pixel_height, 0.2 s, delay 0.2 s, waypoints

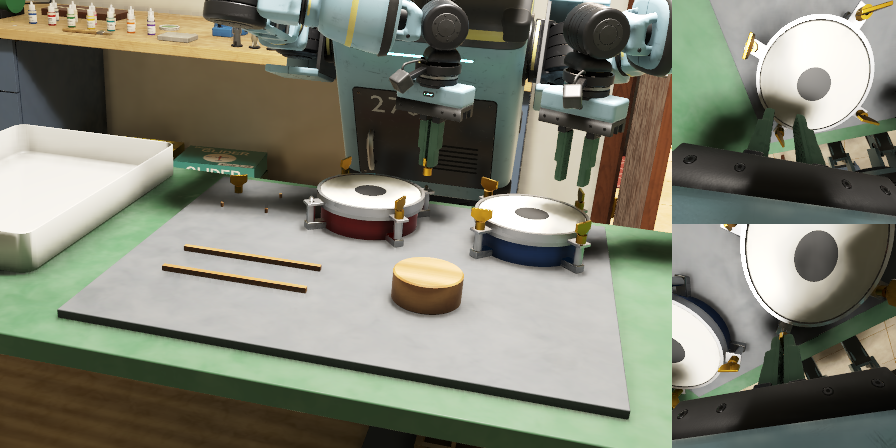R 166 379 1246, -1 100 0, -84 -1 54, 3. L 364 362 1142, 0 100 1, -74 0 67, 25. Base. Camera 489, 2 37 93, 100 -5 0

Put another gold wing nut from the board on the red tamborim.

R427167093500500500497 L571174127 B500500500
